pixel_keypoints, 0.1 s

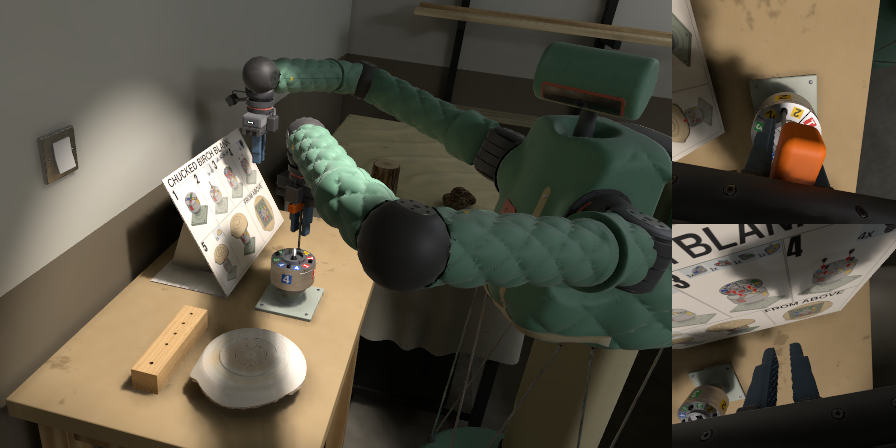R -199 -171 1406, -9 89 45, 24 -42 87, 14. L -80 9 1225, -10 89 45, 85 31 -42, 19. Camera 739, 10 -89 -45

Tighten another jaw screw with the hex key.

R423331500420402500424396500 L468423496469498502459495491
